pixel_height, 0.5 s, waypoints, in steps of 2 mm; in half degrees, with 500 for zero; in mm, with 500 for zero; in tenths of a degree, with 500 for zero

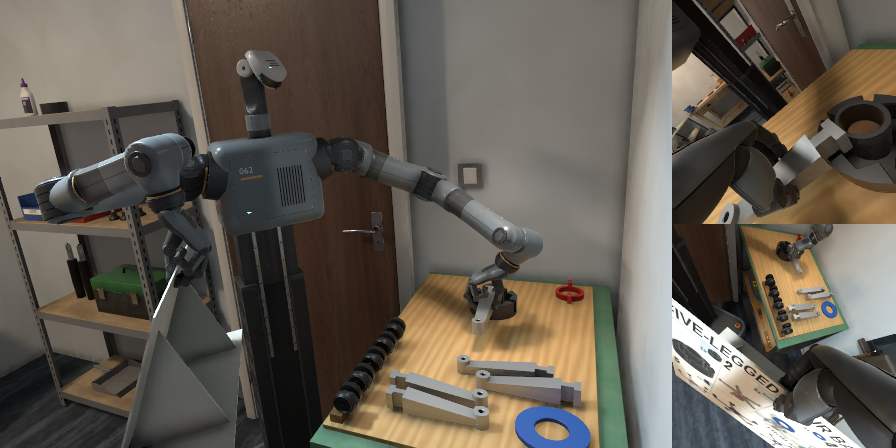R -330 310 828, -49 87 -8, 85 50 15, 0, tips 17 40 123, 24 53 125, 6 53 124, -14 43 56. L 357 635 1234, 0 100 -2, 89 0 -45, 30, tips 17 -24 123, 26 -70 125, 6 -69 125, -13 -42 57. Base. Camera 1545, -3 28 96, 99 10 0

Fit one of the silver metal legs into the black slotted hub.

R175275618500500500500t508541475i498474485m500485492r500500500 L485313440499500501486t503472491i499516496m500515495r500501500 B500500500
